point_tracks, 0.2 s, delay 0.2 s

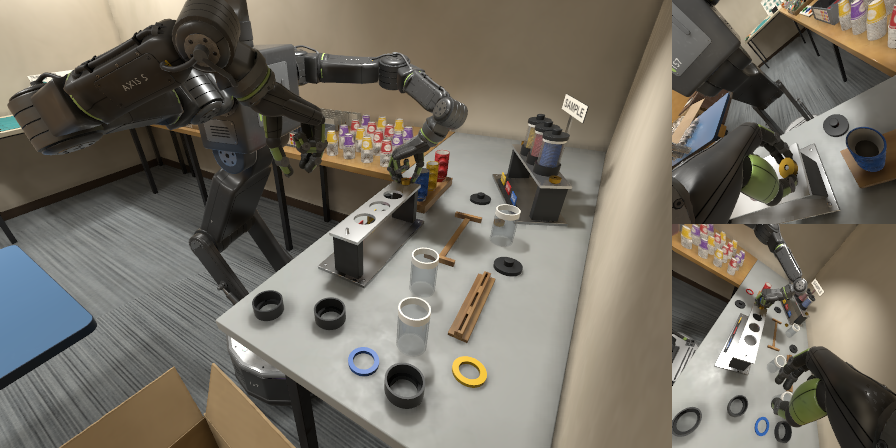R -63 -95 560, 5 85 53, 80 -35 49, 18, tips 15 30 124, 24 63 125, 6 63 125, -10 40 66, -21 39 60. L 205 -133 1002, 6 85 52, 90 18 -39, 22, tips 16 -29 124, 24 -65 125, 6 -66 125, -10 -43 56, -22 -42 51. Base. Camera 573, -6 -85 -53
0: (287.3, 86.5, 0.496)
1: (286.3, 167.6, 0.550)
2: (306.1, 161.5, 0.569)
3: (0.015, 0.030, 0.124)
4: (0.024, 0.063, 0.125)
5: (0.006, 0.063, 0.125)
6: (-0.010, 0.040, 0.066)
7: (-0.021, 0.039, 0.060)
10: (407.4, 137.0, 0.940)
11: (412.3, 178.4, 0.994)
12: (398.3, 176.5, 1.011)
13: (0.016, -0.029, 0.124)
14: (0.024, -0.065, 0.125)
15: (0.006, -0.066, 0.125)
16: (-0.010, -0.043, 0.056)
17: (-0.022, -0.042, 0.051)
base: (0.000, 0.000, 0.000)

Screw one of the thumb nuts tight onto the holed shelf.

0: (286.9, 86.8, 0.496)
1: (285.9, 167.9, 0.550)
2: (305.7, 161.8, 0.568)
10: (406.7, 137.0, 0.937)
11: (412.2, 178.5, 0.991)
12: (396.8, 176.4, 1.009)
13: (0.016, -0.025, 0.124)
14: (0.024, -0.068, 0.125)
15: (0.006, -0.068, 0.125)
16: (-0.010, -0.043, 0.055)
17: (-0.021, -0.042, 0.051)
